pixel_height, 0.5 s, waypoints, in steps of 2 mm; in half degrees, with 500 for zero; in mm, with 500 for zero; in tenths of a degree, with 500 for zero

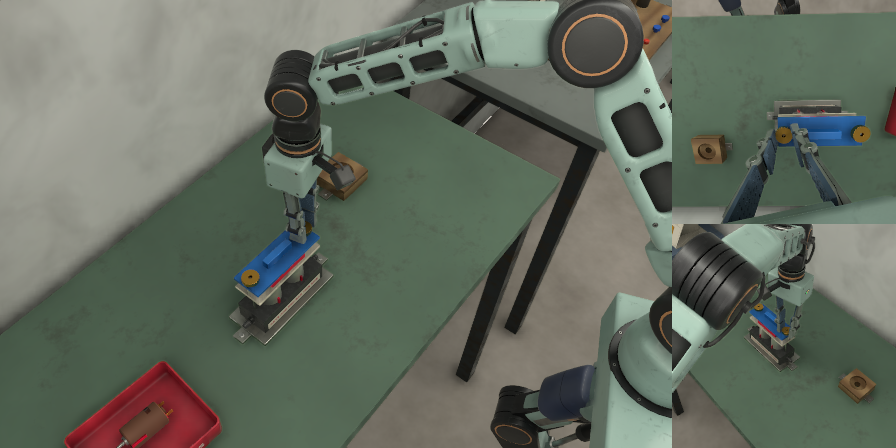R -48 837 657, 1 100 0, -42 0 -91, 25. Base. Camera 1841, 0 79 62, 100 -1 0

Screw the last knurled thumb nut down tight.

R302221503500610500490 B500500500
